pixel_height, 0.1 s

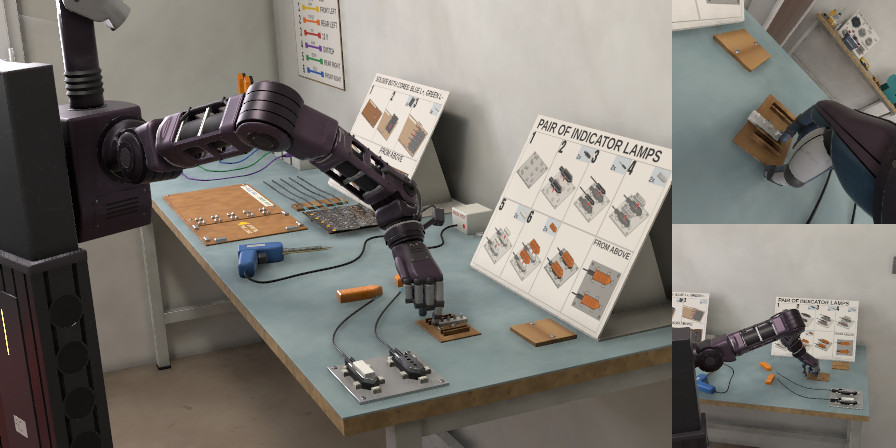R 104 599 1604, -1 100 0, 34 0 -94, 21, tips 13 16 105, 13 63 105, 5 36 62, -8 34 55, -18 33 50. Base. Camera 615, -2 26 96, 100 7 0

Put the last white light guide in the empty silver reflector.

R431313016500500500501t500499500i500500500m500500500r500500500l500500500 B500500500
